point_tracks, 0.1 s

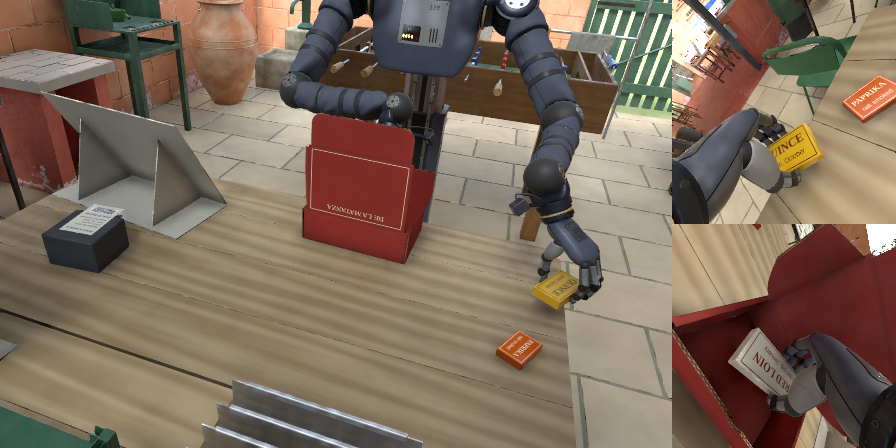R 73 -61 1152, -42 77 49, -3 52 -85, 53, tips 15 12 124, 21 80 125, 4 80 125, -13 72 121, -27 76 109. L 440 125 956, -5 85 52, -63 -43 65, 51, tips 15 -12 124, 21 -77 125, 3 -78 125, -12 -78 122, -27 -73 109. Base. Camera 1422, 5 -85 -52
0: (390.2, 154.8, 1.094)
1: (365.7, 190.1, 1.183)
2: (366.4, 204.8, 1.121)
3: (0.015, 0.012, 0.124)
4: (0.021, 0.080, 0.125)
5: (0.004, 0.080, 0.125)
6: (-0.013, 0.072, 0.121)
7: (-0.027, 0.076, 0.109)
10: (578.9, 235.2, 0.893)
11: (543.6, 277.6, 0.979)
12: (577.0, 296.3, 0.933)
13: (0.015, -0.012, 0.124)
14: (0.021, -0.077, 0.125)
15: (0.003, -0.078, 0.125)
16: (-0.012, -0.078, 0.122)
17: (-0.027, -0.073, 0.109)
base: (0.000, 0.000, 0.000)

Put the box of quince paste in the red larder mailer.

0: (387.8, 172.9, 1.116)
1: (364.0, 207.7, 1.199)
2: (364.5, 219.9, 1.150)
3: (0.016, 0.034, 0.121)
4: (0.021, 0.066, 0.124)
5: (0.004, 0.072, 0.123)
10: (578.8, 234.8, 0.893)
11: (546.9, 279.2, 0.974)
12: (573.3, 293.9, 0.937)
13: (0.015, -0.033, 0.121)
14: (0.021, -0.064, 0.123)
15: (0.004, -0.071, 0.124)
16: (-0.012, -0.075, 0.121)
